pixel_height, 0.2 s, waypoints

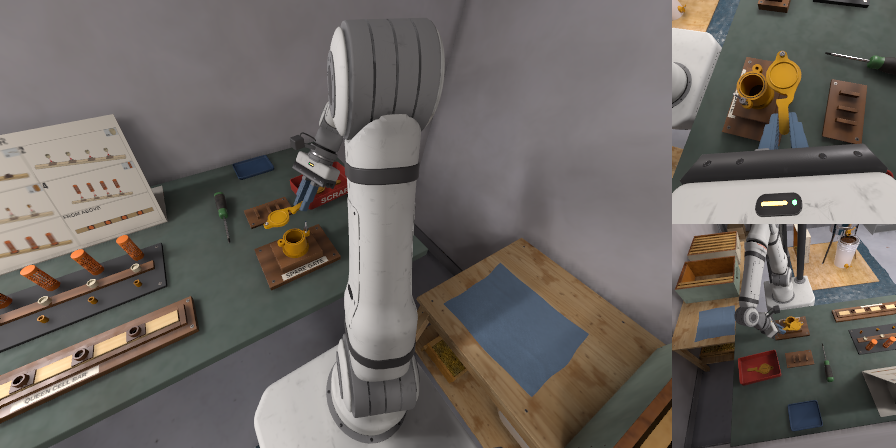R -90 459 495, -41 81 -42, -72 0 70, 14. Camera 562, 0 73 68, 100 0 0

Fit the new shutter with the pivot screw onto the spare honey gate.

R302206099500500500496
